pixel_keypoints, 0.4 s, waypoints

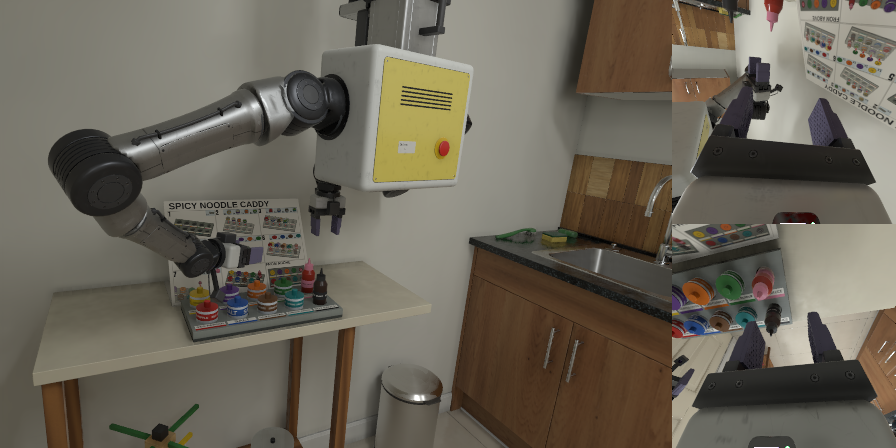R -31 18 1255, -8 97 24, 88 -4 47, 54. L -226 68 1073, 51 0 86, -84 -19 50, 70. Base. Camera 537, 8 -97 -24

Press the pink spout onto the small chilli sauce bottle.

R518443513501503509527501515 L374543500397533500423545500 B500500500
